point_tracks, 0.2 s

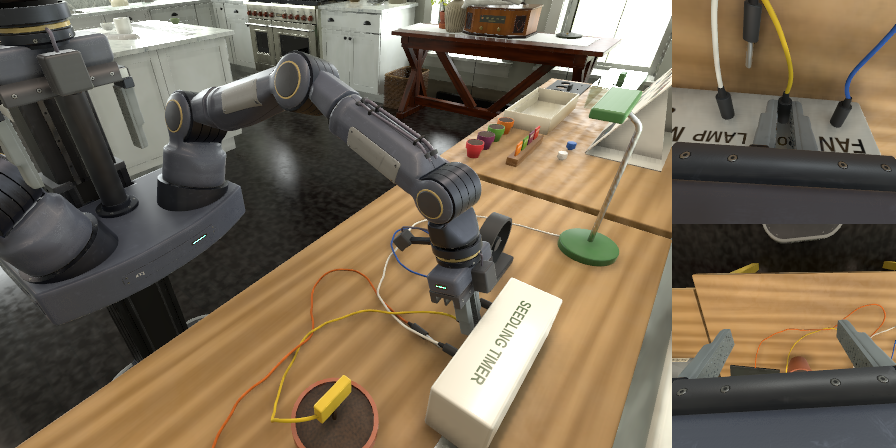R -284 -80 442, 3 81 58, 60 -48 64, 110. L 211 155 603, 27 89 38, 66 -46 60, 12. Base. Camera 529, -3 -82 -58
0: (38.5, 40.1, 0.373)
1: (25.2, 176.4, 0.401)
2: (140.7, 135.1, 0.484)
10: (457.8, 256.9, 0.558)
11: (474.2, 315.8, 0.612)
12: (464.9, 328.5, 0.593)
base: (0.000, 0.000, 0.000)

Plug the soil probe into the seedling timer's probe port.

0: (38.2, 39.6, 0.373)
1: (24.9, 175.9, 0.401)
2: (140.4, 134.7, 0.484)
10: (458.0, 256.6, 0.556)
11: (477.3, 312.6, 0.615)
12: (463.1, 332.0, 0.586)
